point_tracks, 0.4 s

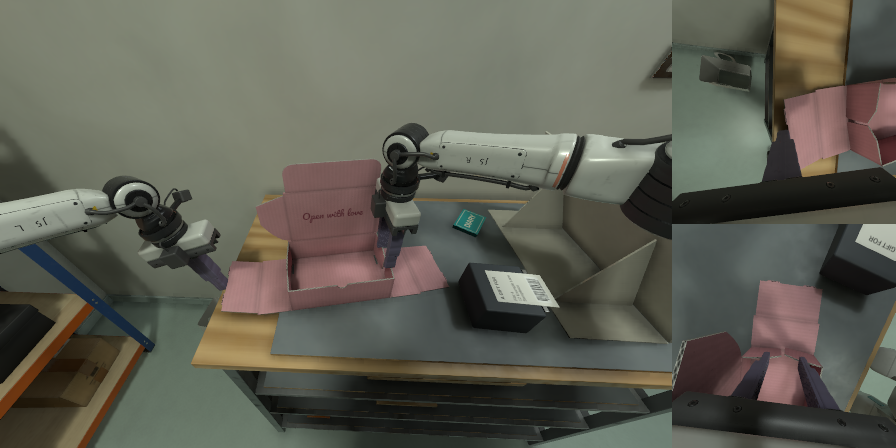R 117 66 571, 1 75 66, 13 66 -74, 52. L -265 137 566, 25 70 67, 96 -28 -7, 0. Base. Head 0 42. Camera 518, 0 -74 -67
0: (392.6, 211.4, 0.491)
1: (380.8, 240.4, 0.598)
2: (389.5, 263.4, 0.544)
10: (187.1, 249.7, 0.485)
11: (224.9, 280.9, 0.565)
12: (216.9, 283.2, 0.567)
base: (0.000, 0.000, 0.000)
head: (-0.001, 0.734)

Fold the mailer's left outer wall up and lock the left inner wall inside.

0: (391.6, 216.5, 0.502)
1: (380.0, 244.0, 0.609)
2: (388.4, 266.9, 0.556)
10: (191.7, 240.7, 0.475)
11: (235.9, 271.3, 0.551)
12: (228.5, 274.3, 0.555)
